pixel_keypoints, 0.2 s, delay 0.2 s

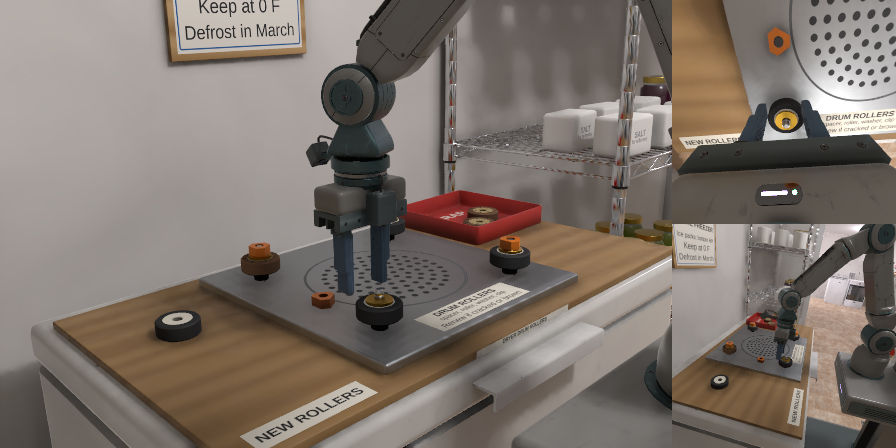R 33 66 846, 3 96 27, 75 -20 63, 45. Camera 381, -4 -96 -27

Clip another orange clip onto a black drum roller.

R487444567471586566508567563
